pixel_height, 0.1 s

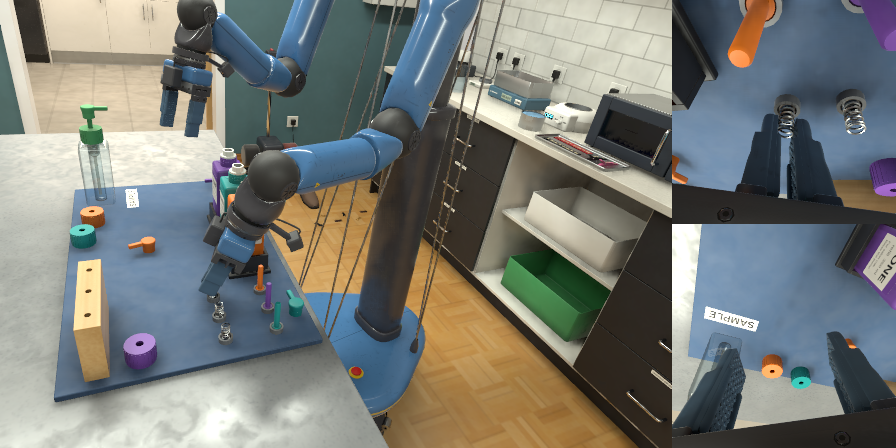R -288 338 932, -15 97 -20, 81 0 -58, 68. L -152 488 614, -42 91 -3, 6 0 -100, 12. Base. Camera 532, 6 50 87, 99 -12 0

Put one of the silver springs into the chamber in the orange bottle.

R178125193 L210275057501499500497
